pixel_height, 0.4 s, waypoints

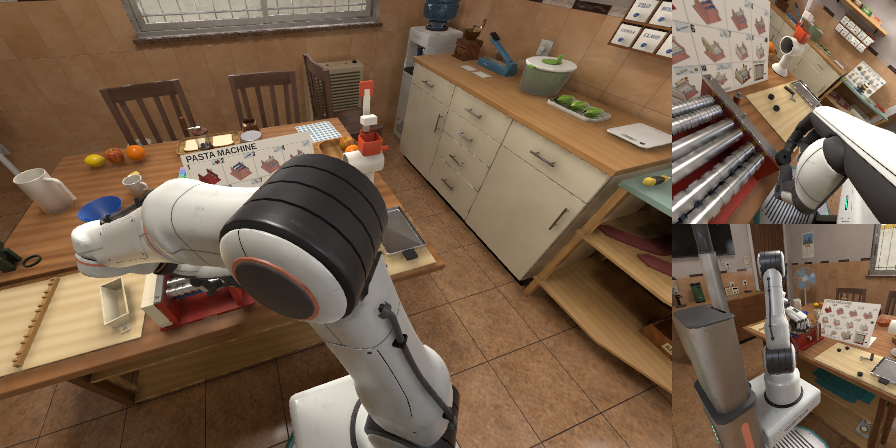R -265 598 378, 0 100 0, 80 0 60, 4, tips 19 49 152, 25 85 158, 9 64 89, -14 60 80, -31 60 72. Base. Head -18 46. Camera 725, 0 72 70, 100 0 0

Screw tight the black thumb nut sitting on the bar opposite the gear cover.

R230281127500500500496t507517492i505475486m500500500r500499501l501500500 B500500500 E501500
